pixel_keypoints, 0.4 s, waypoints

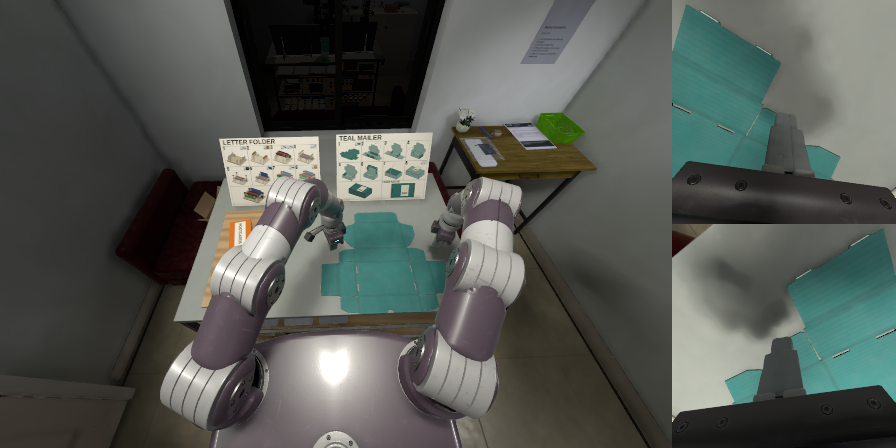R 383 77 922, 0 61 79, -30 76 -58, 0. L -12 84 915, 1 60 80, -37 -74 56, 0. Base. Camera 863, 0 -60 -80

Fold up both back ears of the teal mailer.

R607508529 L495512529495535526497541526 B500500500
